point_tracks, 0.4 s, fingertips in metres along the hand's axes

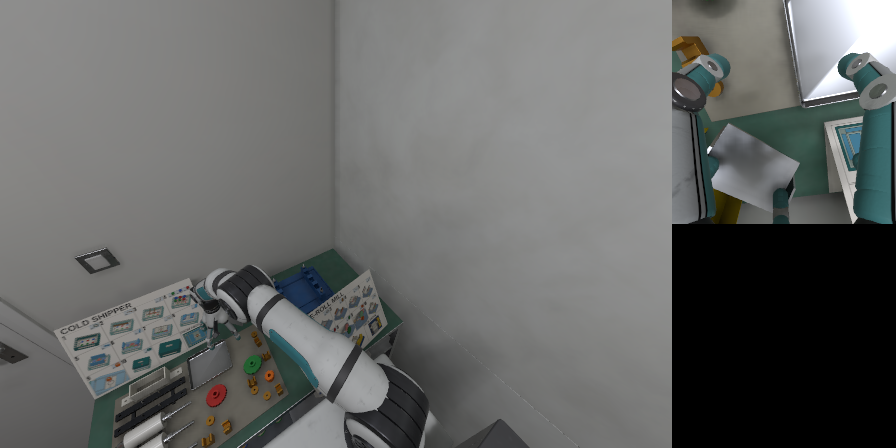R -472 438 951, -1 79 61, -86 -32 40, 148, tips 0 -82 146, 78 -26 147, 49 67 147, -51 63 147, -79 -20 147. Base. Camera 1033, 0 -80 -60
0: (214.7, 310.6, 0.877)
1: (237.2, 336.6, 0.917)
2: (211.2, 316.5, 0.984)
3 thumb: (0.000, -0.082, 0.146)
4 index: (0.078, -0.026, 0.147)
5 middle: (0.049, 0.067, 0.147)
6 ring: (-0.051, 0.063, 0.147)
7 little: (-0.079, -0.020, 0.147)
base: (0.000, 0.000, 0.000)

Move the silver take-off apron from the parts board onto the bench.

0: (215.8, 308.9, 0.886)
1: (240.7, 333.2, 0.931)
2: (209.8, 316.0, 0.989)
5 middle: (0.049, 0.066, 0.147)
6 ring: (-0.048, 0.107, 0.126)
7 little: (-0.103, -0.057, 0.126)
